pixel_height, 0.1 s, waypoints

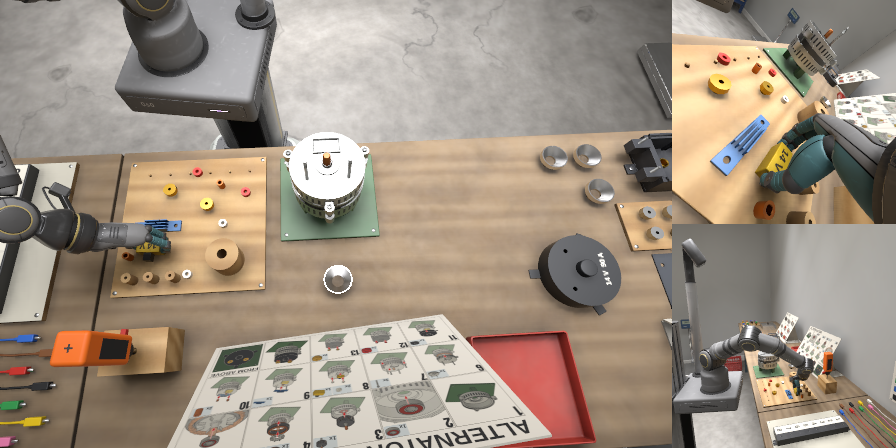R -348 653 196, 0 100 -1, 100 0 7, 38, tips 14 11 105, 17 62 105, 3 62 105. Base. Camera 674, 1 94 35, 100 -1 0

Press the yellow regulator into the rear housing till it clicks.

R145241041501501500485t502533490i500478493m500487496 B500500500
